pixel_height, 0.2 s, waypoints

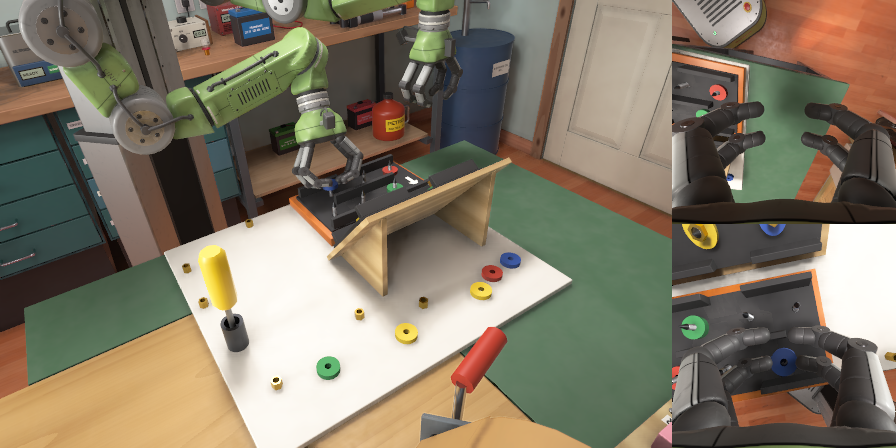R -40 466 765, 16 89 -43, -93 -1 -36, 17, tips 18 -21 129, 18 12 128, -18 20 130, -18 -21 131. L 174 381 950, 0 100 0, 75 0 66, 39, tips 18 28 131, 18 -28 131, -18 -28 131, -18 28 131. Base. Camera 529, -4 59 81, 100 7 0

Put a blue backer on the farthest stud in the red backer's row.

R333192051500500500500i500500500m500493497r500507497 L429101148500500500499t500500500i500500500m500500500r500501500 B500500500
